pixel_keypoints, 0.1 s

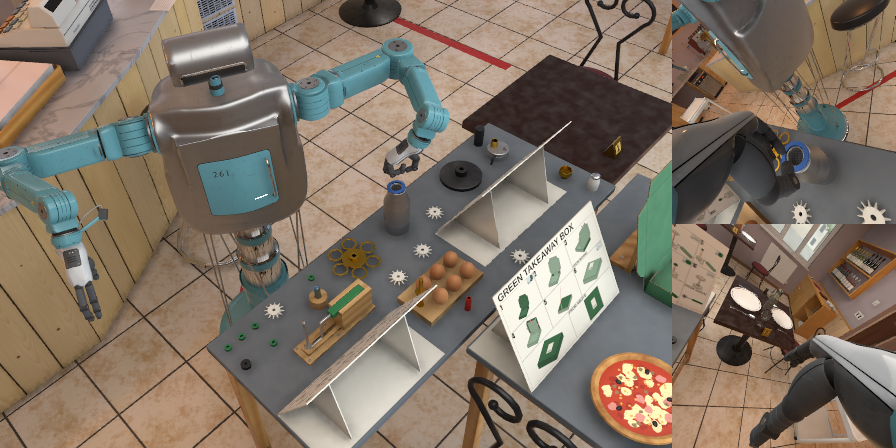R -557 164 1478, 8 68 73, 25 70 -67, 96, tips 15 -12 123, 21 106 124, 4 106 125. L 194 -143 1837, 23 61 76, 96 -27 -7, 5, tips 17 -33 107, 18 -62 108, 6 -43 74. Base. Camera 1486, -7 -68 -73

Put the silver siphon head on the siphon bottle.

R241555500 L563378499571425497562425499t500500500i500500500m500500500 B500500500
